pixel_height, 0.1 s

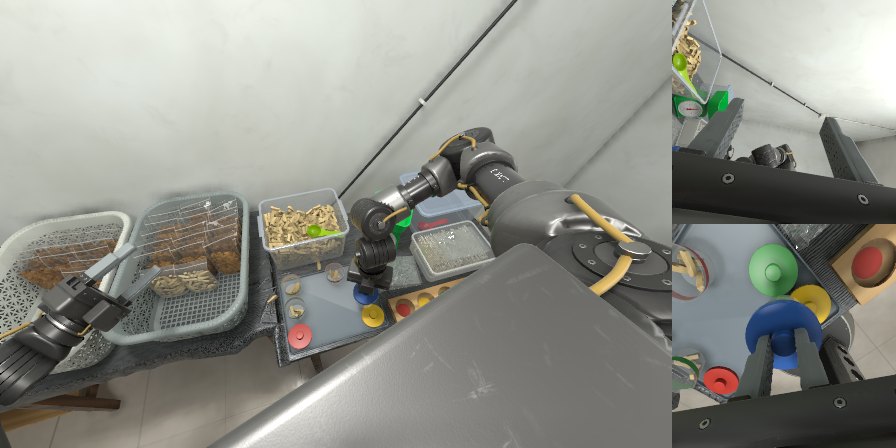R 88 690 299, 0 100 -2, 97 0 -26, 22. L -375 427 241, 49 0 87, 0 -100 0, 75. Base. Head -30 52. Camera 838, 0 79 62, 100 0 0

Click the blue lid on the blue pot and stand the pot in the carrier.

R384290145500500500478 L140261411 B500500500
